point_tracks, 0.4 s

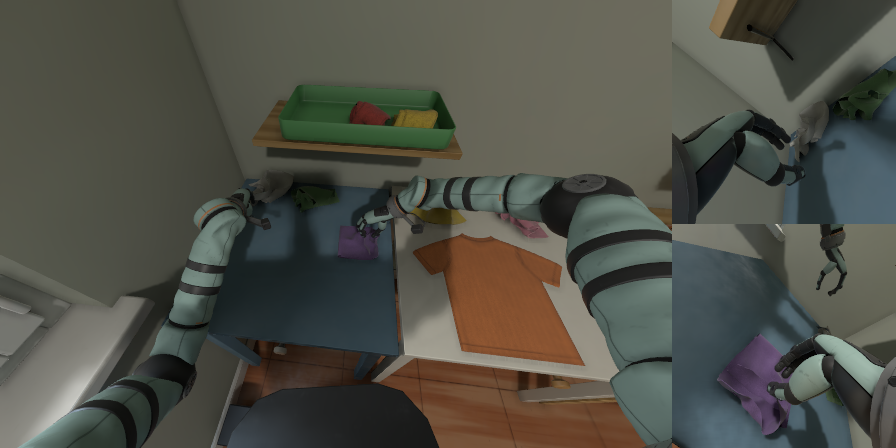R 102 31 688, -8 64 76, -99 -14 1, 16, tips 13 26 104, 18 54 105, 3 55 105. L -242 -42 640, -7 32 95, 16 94 -30, 35, tips 13 -16 105, 18 -63 105, 3 -63 105. Base. Head -3 41. Camera 1345, 1 -65 -76
0: (377.2, 205.8, 0.596)
1: (374.1, 234.0, 0.687)
2: (362.6, 232.4, 0.688)
3: (0.013, 0.026, 0.104)
4: (0.018, 0.054, 0.105)
5: (0.003, 0.055, 0.105)
10: (235.3, 188.8, 0.527)
11: (250.7, 217.1, 0.632)
12: (249.7, 199.4, 0.648)
13: (0.013, -0.016, 0.105)
14: (0.018, -0.063, 0.105)
15: (0.003, -0.063, 0.105)
base: (0.000, 0.000, 0.000)
head: (-0.049, 0.719)

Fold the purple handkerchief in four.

0: (364.2, 206.9, 0.600)
1: (363.6, 234.8, 0.691)
2: (353.3, 233.5, 0.692)
3: (0.013, 0.030, 0.103)
4: (0.018, 0.051, 0.104)
5: (0.003, 0.052, 0.104)
10: (235.3, 188.8, 0.527)
11: (250.7, 217.1, 0.632)
12: (249.8, 199.4, 0.648)
13: (0.013, -0.015, 0.105)
